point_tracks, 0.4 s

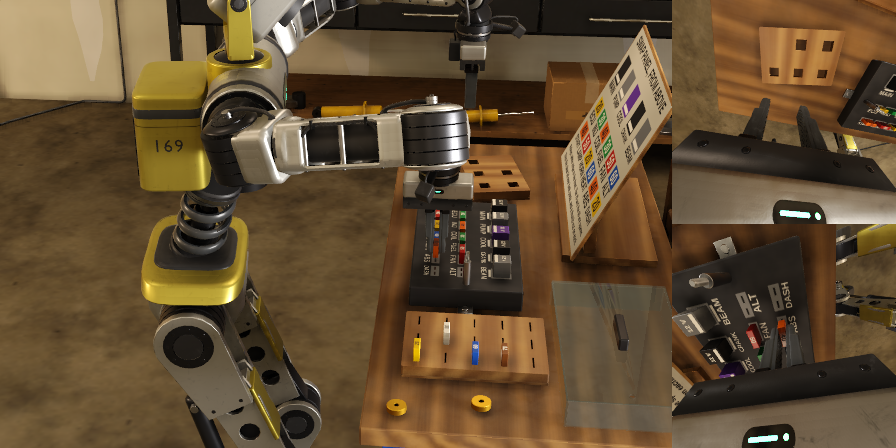R 165 32 1795, 1 89 46, -99 -4 10, 8. L 260 -245 2107, 1 89 46, -11 46 -88, 39. Base. Camera 913, 0 -89 -46
0: (437.6, 176.6, 1.740)
1: (443.6, 242.9, 1.794)
2: (426.8, 242.2, 1.797)
10: (472.5, 36.5, 2.052)
11: (469.2, 101.8, 2.081)
12: (469.3, 91.1, 2.133)
base: (0.000, 0.000, 0.000)

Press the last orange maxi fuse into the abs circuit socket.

0: (437.9, 183.2, 1.745)
1: (441.4, 249.1, 1.799)
2: (429.3, 248.5, 1.801)
10: (472.7, 36.5, 2.052)
11: (469.4, 101.8, 2.081)
12: (469.4, 91.1, 2.132)
